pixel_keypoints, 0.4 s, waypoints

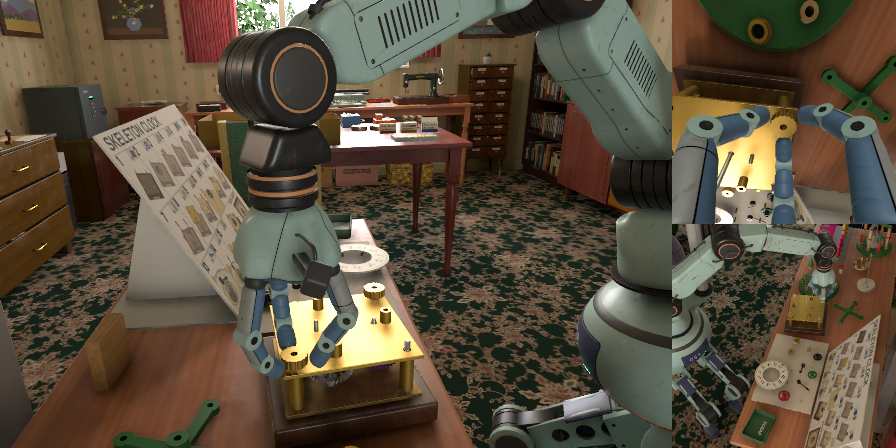R -41 122 457, 2 94 33, -98 -4 18, 31, tips 0 -24 146, 20 12 146, -21 12 147. Base. Camera 360, -2 -94 -33

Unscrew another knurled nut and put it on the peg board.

R449511501467706461446668536t500500500i500500500m500500500 B500500500
